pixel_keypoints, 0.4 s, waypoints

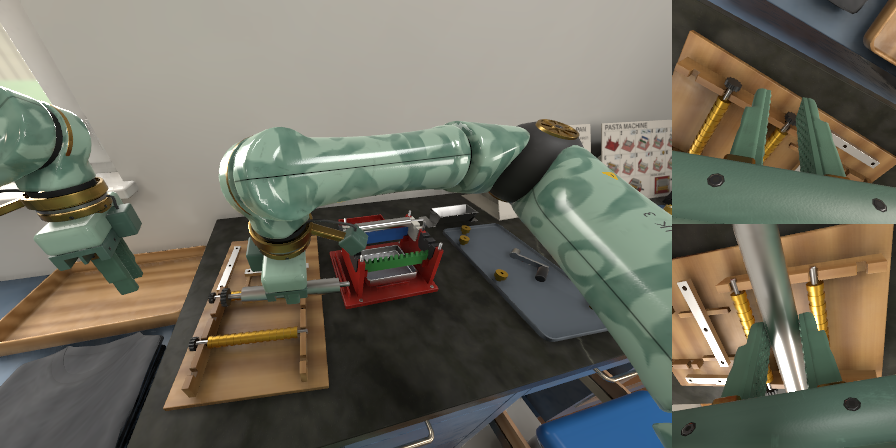R -69 101 357, -6 69 72, 14 72 -68, 24. L -318 84 345, 1 84 54, -46 -48 75, 22. Base. Head -12 34. Camera 1347, 0 -82 -57

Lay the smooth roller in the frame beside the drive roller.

R532455639515500626517515690 L246478500297567499291593499 B500500500
